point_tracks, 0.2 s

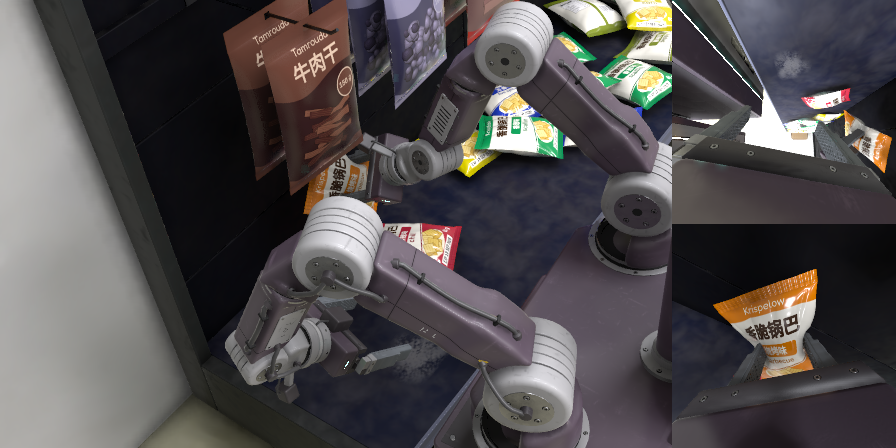R 27 -81 1657, -50 10 86, 13 -97 19, 62. L 61 159 1408, 64 -4 77, -64 -58 50, 110. Camera 1255, -14 -73 -67
0: (385.8, 168.5, 1.554)
1: (346.8, 200.5, 1.649)
2: (352.4, 156.7, 1.665)
10: (324.5, 336.6, 1.316)
11: (347.5, 299.5, 1.441)
12: (403.3, 353.6, 1.376)

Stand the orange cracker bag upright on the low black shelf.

0: (373.8, 174.7, 1.557)
1: (330.2, 203.8, 1.648)
2: (342.0, 162.6, 1.669)
10: (324.6, 336.5, 1.316)
11: (347.6, 299.4, 1.441)
12: (403.4, 353.4, 1.376)
